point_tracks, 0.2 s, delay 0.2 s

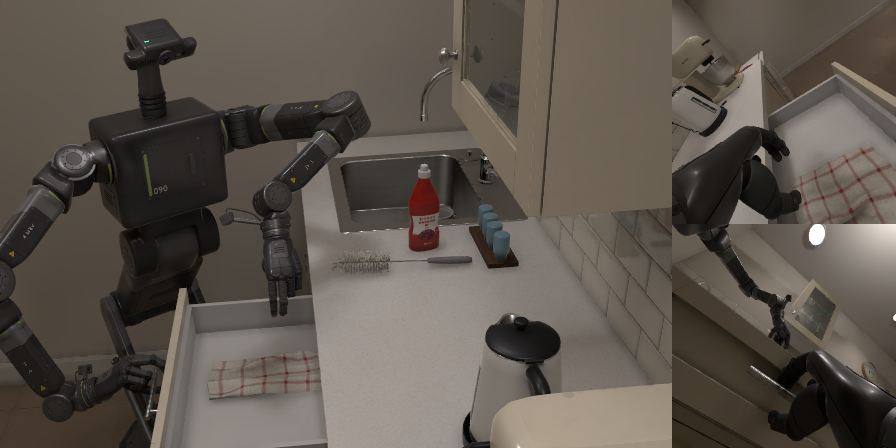R -383 342 1760, 94 26 21, 33 -86 -40, 38, tips 15 19 124, 23 72 125, 6 73 125, -10 41 66, -21 39 60. L -129 169 1709, 0 90 43, -22 -41 88, 50, tips 15 -14 124, 24 -79 125, 6 -79 125, -10 -40 66, -22 -39 60. Base. Camera 1875, -4 -89 -45
0: (106.7, 366.2, 1.735)
1: (158.2, 388.5, 1.772)
2: (164.5, 367.9, 1.749)
3: (0.015, 0.019, 0.124)
4: (0.023, 0.072, 0.125)
5: (0.006, 0.073, 0.125)
6: (-0.010, 0.041, 0.066)
7: (-0.021, 0.039, 0.060)
10: (273.0, 252.0, 1.658)
11: (272.4, 293.9, 1.739)
12: (277.5, 310.3, 1.678)
13: (0.015, -0.014, 0.124)
14: (0.024, -0.079, 0.125)
15: (0.006, -0.079, 0.125)
16: (-0.010, -0.040, 0.066)
17: (-0.022, -0.039, 0.060)
base: (0.000, 0.000, 0.000)

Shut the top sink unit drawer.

0: (155.6, 362.1, 1.740)
1: (205.5, 385.2, 1.778)
2: (213.0, 363.5, 1.754)
3: (0.015, 0.020, 0.125)
4: (0.024, 0.077, 0.126)
5: (0.007, 0.076, 0.125)
10: (273.9, 252.3, 1.658)
11: (273.1, 294.1, 1.740)
12: (278.2, 310.6, 1.678)
13: (0.015, -0.015, 0.124)
14: (0.024, -0.080, 0.125)
17: (-0.021, -0.039, 0.059)
base: (0.000, 0.000, 0.001)
